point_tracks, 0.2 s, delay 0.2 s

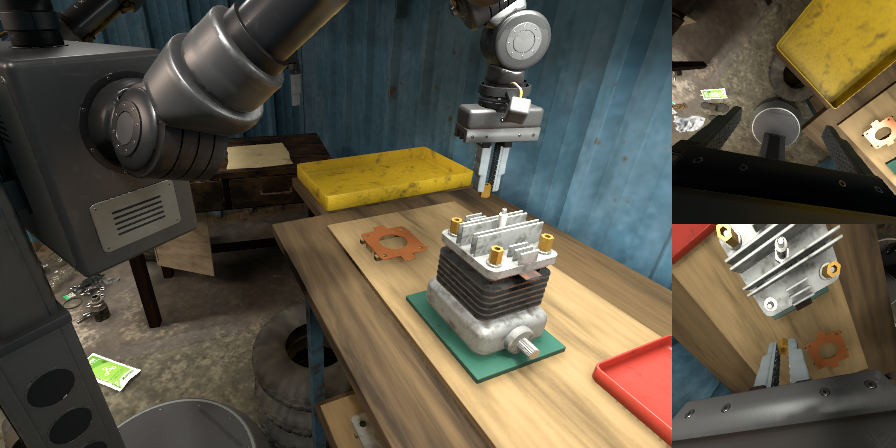R 242 -66 628, 1 88 47, -100 5 -8, 13. L -147 -320 991, 0 88 48, 79 29 -53, 110. Camera 1297, 0 -88 -48
0: (499.7, 105.5, 0.571)
1: (495.3, 181.4, 0.629)
2: (475.5, 182.3, 0.627)
10: (273.5, 44.7, 0.933)
11: (296.2, 99.7, 0.956)
12: (259.5, 93.7, 1.025)

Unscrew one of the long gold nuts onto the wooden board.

0: (474.3, 127.1, 0.641)
1: (468.1, 195.5, 0.692)
2: (458.0, 192.2, 0.705)
10: (273.4, 44.8, 0.934)
11: (296.1, 99.7, 0.957)
12: (259.3, 93.7, 1.026)
